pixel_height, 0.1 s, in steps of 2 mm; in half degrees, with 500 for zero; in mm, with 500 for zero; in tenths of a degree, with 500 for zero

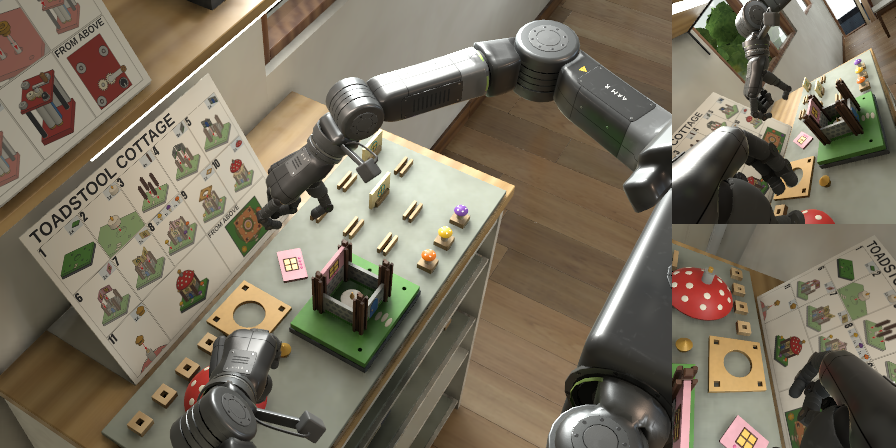R -66 1014 874, 1 100 0, -93 1 -36, 31, tips 15 15 108, 16 79 108, 6 44 74, -10 40 66, -21 39 60. L -98 972 573, 4 95 31, -12 31 -94, 21, tips 15 -29 125, 24 -65 126, 7 -65 125, -10 -40 66, -22 -39 60. Base. Camera 2014, 0 76 65, 100 0 0

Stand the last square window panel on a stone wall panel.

R291226484500505500501t500500500i500500500m500500500r500500500l500500500 L264374521500500500499i500501500r500499499l501500500 B500500500
